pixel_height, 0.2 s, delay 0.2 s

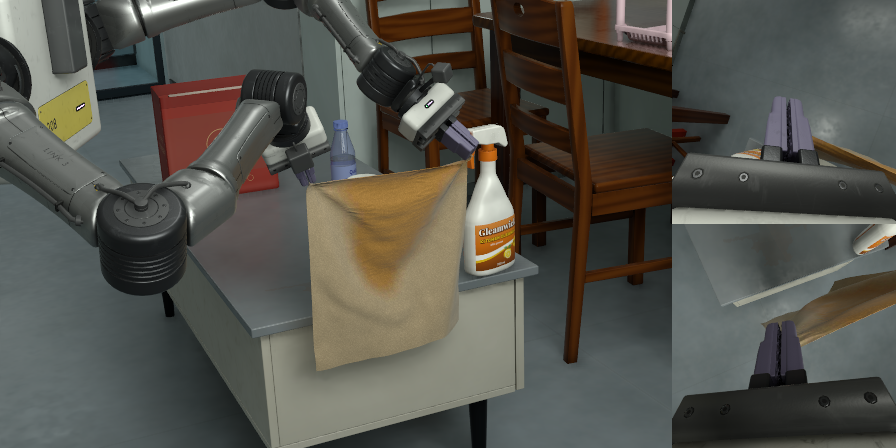R -77 428 1485, 16 79 59, 94 -30 15, 2. L 178 430 1568, 69 62 -37, -71 48 -51, 2. Base. Camera 714, -2 33 94, 100 7 0

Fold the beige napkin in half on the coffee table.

R304170286500500500503 L466146284500500500502 B500500500
